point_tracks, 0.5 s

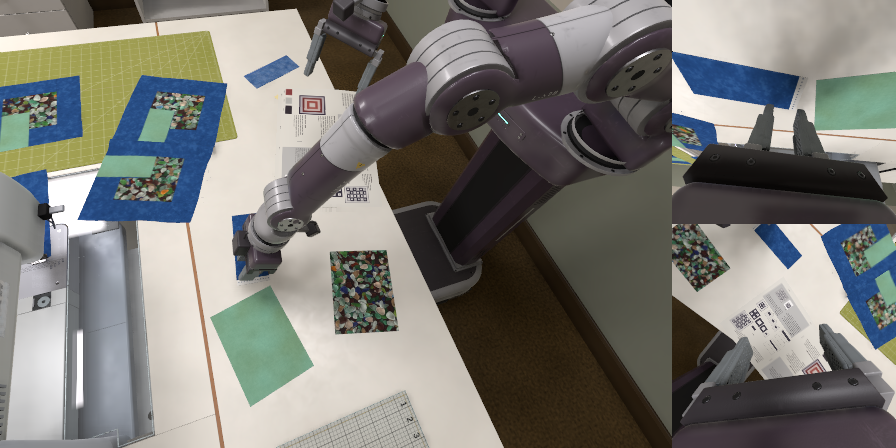R -3 -272 645, -38 67 64, -89 -45 -5, 94. L -175 82 663, -46 50 73, 20 87 -46, 30. Camera 676, 9 -48 -87
0: (360.4, 12.9, 0.569)
1: (360.0, 94.3, 0.648)
2: (306.7, 65.8, 0.642)
10: (264.7, 236.6, 0.574)
11: (246.7, 277.2, 0.651)
12: (244.5, 253.6, 0.674)

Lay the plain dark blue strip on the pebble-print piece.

0: (360.6, 12.9, 0.568)
1: (360.2, 94.4, 0.648)
2: (306.9, 65.9, 0.642)
10: (265.2, 236.8, 0.575)
11: (247.1, 277.4, 0.652)
12: (245.0, 253.8, 0.674)
